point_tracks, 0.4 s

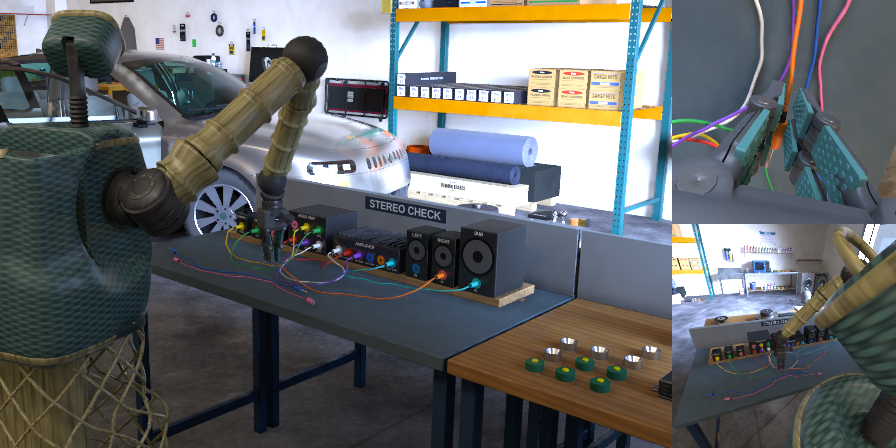R -193 96 2465, -1 98 22, -85 10 -51, 12. Camera 711, 1 -98 -22
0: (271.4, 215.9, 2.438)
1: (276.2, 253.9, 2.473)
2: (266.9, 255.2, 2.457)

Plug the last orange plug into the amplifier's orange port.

0: (293.0, 211.8, 2.424)
1: (296.3, 250.6, 2.452)
2: (289.7, 250.9, 2.447)
